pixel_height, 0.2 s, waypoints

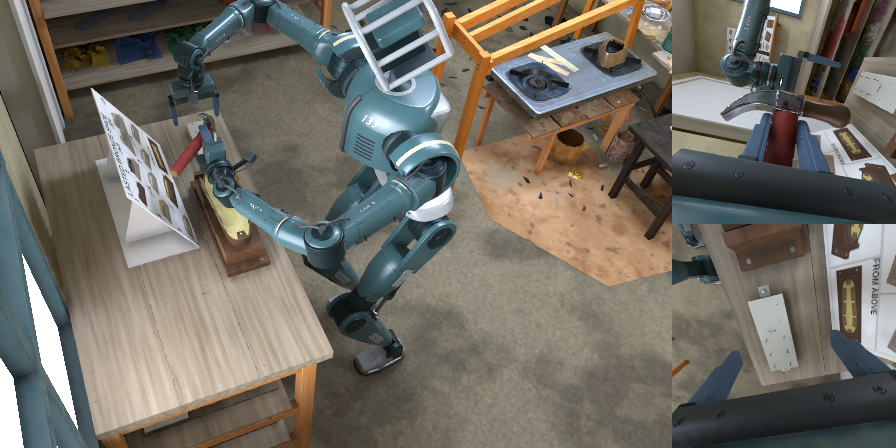R -312 1313 1471, 0 100 0, -92 0 -40, 108. L -261 1222 1298, -40 -3 92, -1 100 2, 31. Base. Camera 1476, 5 77 64, 100 -7 0

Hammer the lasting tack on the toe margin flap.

R195115163 L204139237497500499472 B500500500
